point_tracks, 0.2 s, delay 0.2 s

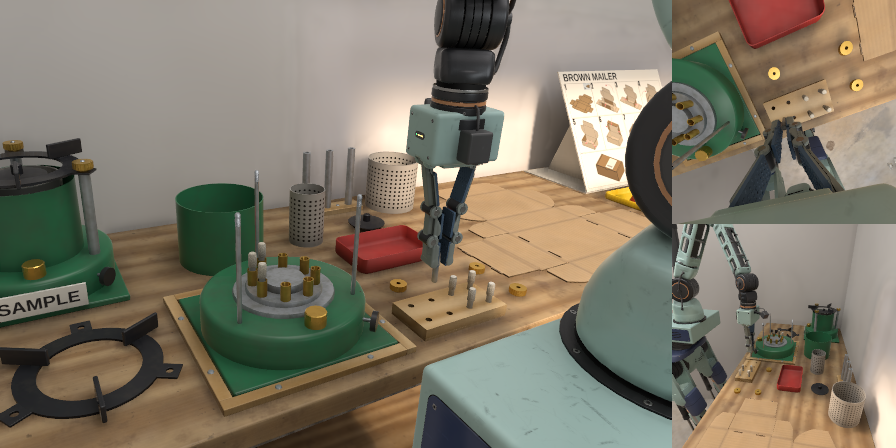R 132 33 692, -5 92 39, 91 -12 40, 9. Base. Camera 398, 5 -92 -39
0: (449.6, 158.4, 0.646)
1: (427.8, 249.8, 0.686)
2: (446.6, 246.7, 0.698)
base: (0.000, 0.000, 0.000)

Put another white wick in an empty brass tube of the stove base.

0: (375.4, 131.7, 0.644)
1: (360.6, 225.0, 0.684)
2: (373.6, 222.8, 0.694)
